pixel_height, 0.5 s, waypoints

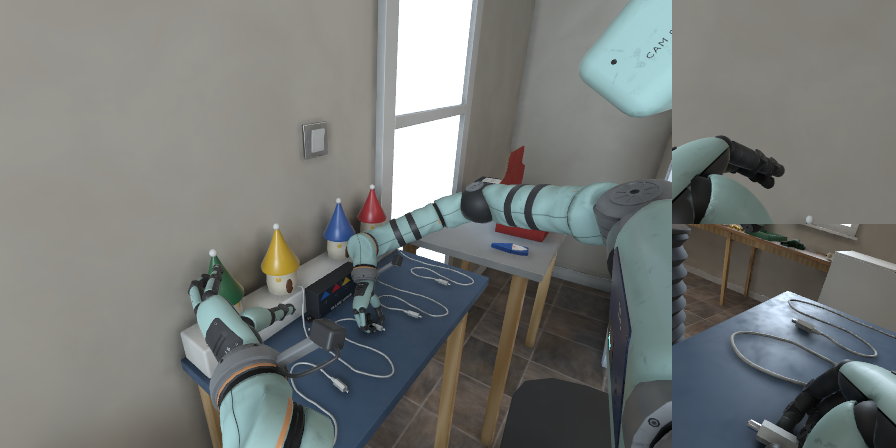R 79 535 636, 38 88 -30, -61 -1 -79, 3, tips 15 26 91, 16 48 92, 6 36 63. L -109 233 351, 13 22 97, 89 40 -21, 81, tips 13 10 103, 18 -89 104, 3 -89 105. Base. Camera 533, -1 39 92, 100 3 0

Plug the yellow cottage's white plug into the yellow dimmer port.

R376325012500490500497t500505497i501495497m500500496 L250291300500500500500 B500500500
